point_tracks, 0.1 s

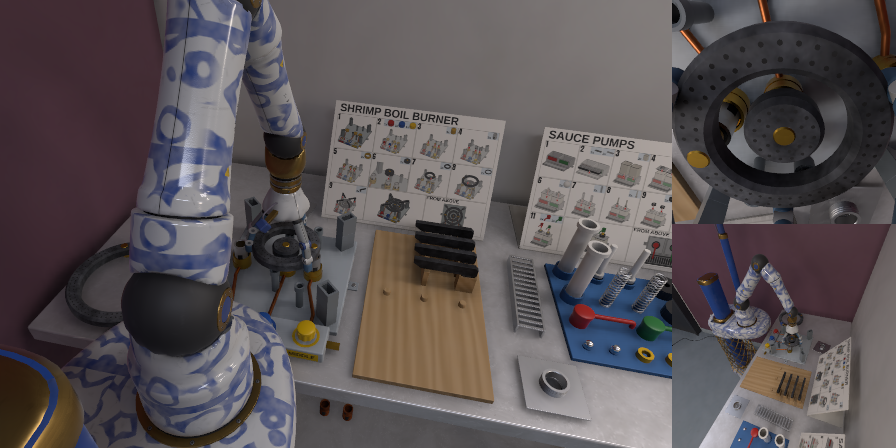R -105 43 911, -6 78 62, -61 -52 59, 136, tips 0 -78 147, 66 37 147, -64 36 148. Base. Camera 701, 6 -78 -62
0: (285.0, 197.1, 0.836)
1: (306.5, 264.8, 0.865)
2: (266.5, 224.0, 0.957)
3: (0.000, -0.078, 0.147)
4: (0.066, 0.037, 0.147)
5: (-0.064, 0.036, 0.148)
base: (0.000, 0.000, 0.000)

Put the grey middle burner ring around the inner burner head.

0: (285.0, 199.0, 0.839)
1: (304.4, 264.3, 0.872)
2: (268.3, 227.4, 0.956)
3: (0.000, -0.051, 0.151)
4: (0.021, 0.013, 0.148)
5: (-0.018, 0.013, 0.147)
